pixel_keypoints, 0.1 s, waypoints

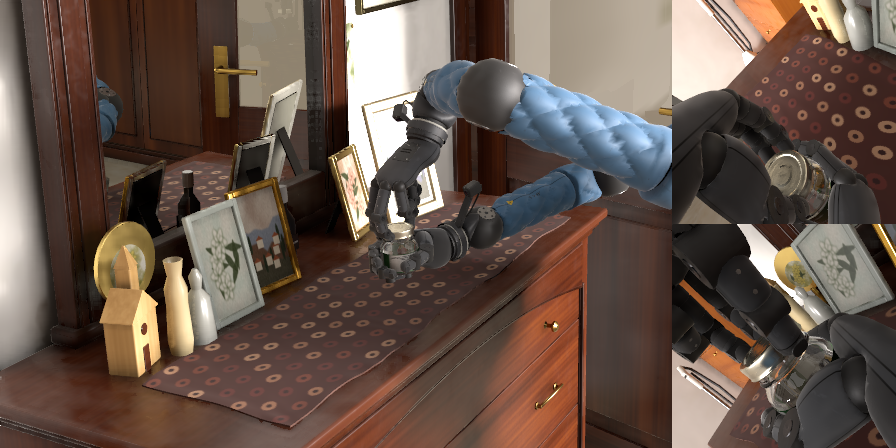R 91 67 1730, -26 40 -88, -96 -1 28, 16, tips 20 30 120, 26 72 124, 6 52 119, -14 43 57. L 97 3 1753, 8 94 32, 70 -28 66, 41, tips 16 -21 123, 26 -77 125, 6 -78 124, -14 -42 56. Camera 688, -5 -95 -30

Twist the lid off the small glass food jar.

R572516501564562502549562500t500503499i500500500m500500500r500500500 L555391500570495497550508502t508449475i497531491m500528490r500500500
